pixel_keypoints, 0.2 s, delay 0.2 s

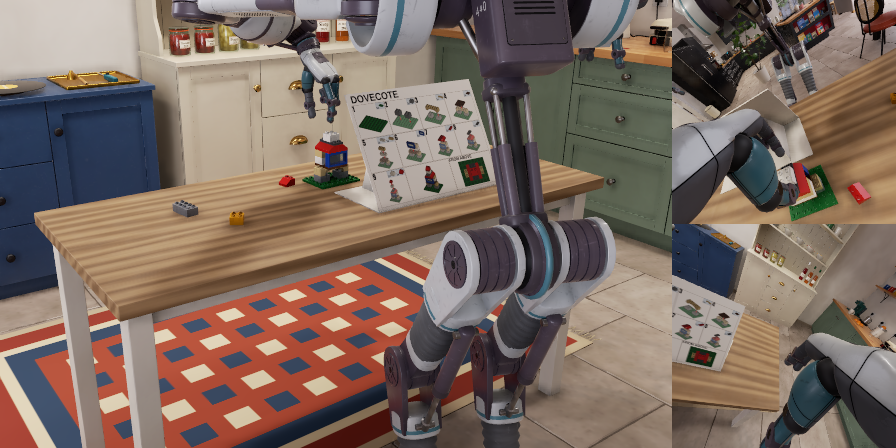R 652 -407 1768, -1 93 36, -26 -35 90, 119, tips 21 -14 152, 30 130 154, 6 130 155. L -40 -294 1920, 0 94 35, -68 -25 69, 31, tips 21 -22 153, 21 -95 154, 9 -54 89. Base. Camera 594, 0 -94 -35

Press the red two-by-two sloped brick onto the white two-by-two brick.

R769175500779257500746246500 L452305500446369500462375499t500501500i500500500m500500504 B500500500
